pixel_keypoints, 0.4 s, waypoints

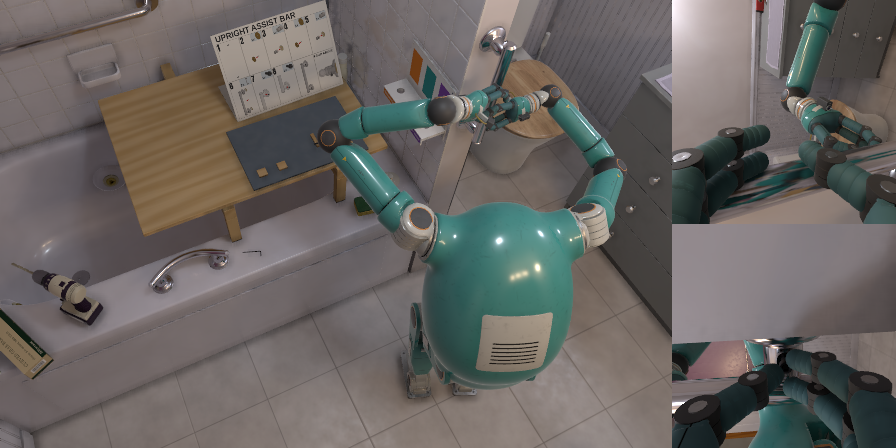R 455 -315 1744, -92 36 -17, 3 49 87, 0, tips 0 -9 146, 12 10 147, -12 6 146. L 443 -331 1558, 77 -21 60, -34 66 67, 21, tips 0 20 145, 12 -19 146, -12 -19 146. Base. Camera 2329, 2 -53 -85

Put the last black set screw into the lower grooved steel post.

R679326500t500503499i500496499m500500499 L632323501655328502664306499t500500500i500500500m500498501 B500500500
